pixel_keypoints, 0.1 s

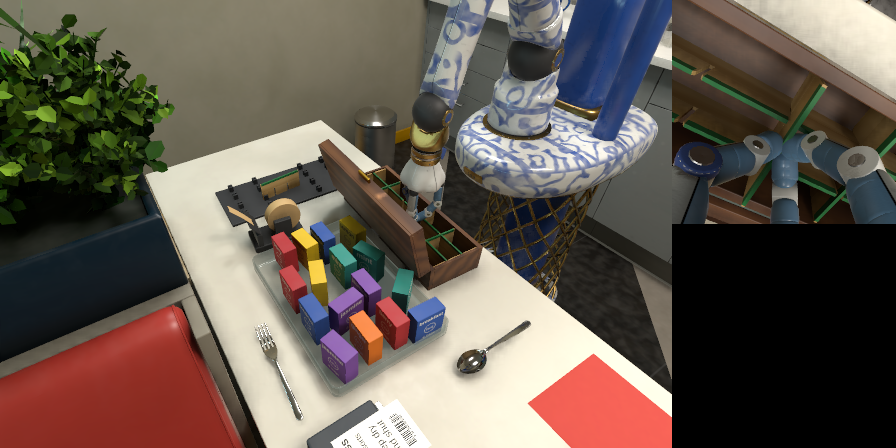R 182 -20 929, 2 74 67, 46 59 -67, 0, tips 0 -9 146, 5 4 145, -5 4 145. Base. Camera 674, -4 -75 -66

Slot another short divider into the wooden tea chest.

R586422504574480510584495497t500520488i477485481m524486481 B500500500
